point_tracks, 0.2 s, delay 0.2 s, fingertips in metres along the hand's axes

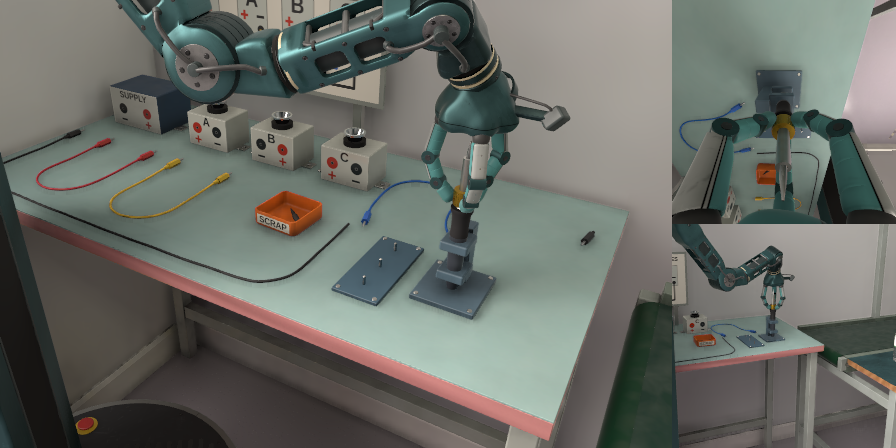R 162 -38 788, -2 86 51, -86 24 -45, 21, tips 0 -19 153, 16 9 152, -17 10 153. Camera 1320, 2 -86 -51
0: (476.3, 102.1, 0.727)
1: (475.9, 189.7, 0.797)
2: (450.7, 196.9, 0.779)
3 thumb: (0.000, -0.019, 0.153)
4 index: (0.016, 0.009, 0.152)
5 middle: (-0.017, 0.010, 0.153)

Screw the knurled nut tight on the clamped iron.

0: (475.9, 101.0, 0.728)
1: (474.3, 192.2, 0.789)
2: (453.4, 192.3, 0.788)
3 thumb: (0.000, -0.013, 0.151)
4 index: (0.009, 0.006, 0.149)
5 middle: (-0.010, 0.005, 0.149)
